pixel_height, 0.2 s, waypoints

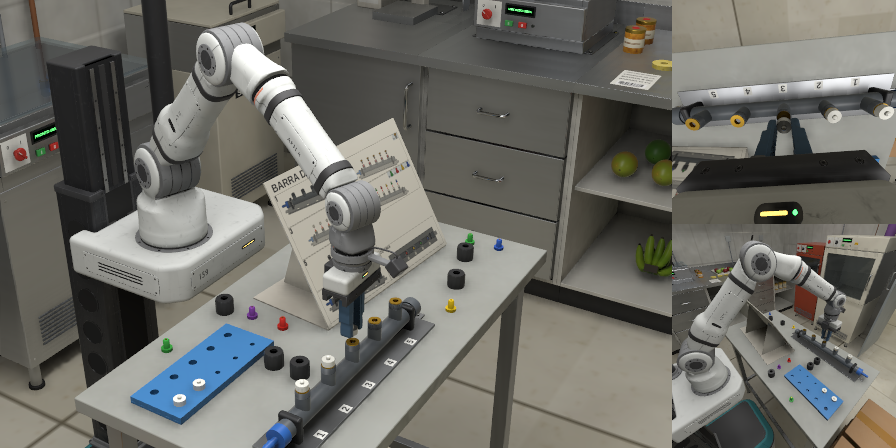R 21 871 1318, -1 100 1, -53 0 -85, 20. Camera 987, 0 46 89, 100 1 0

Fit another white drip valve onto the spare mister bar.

R351326113500501500495
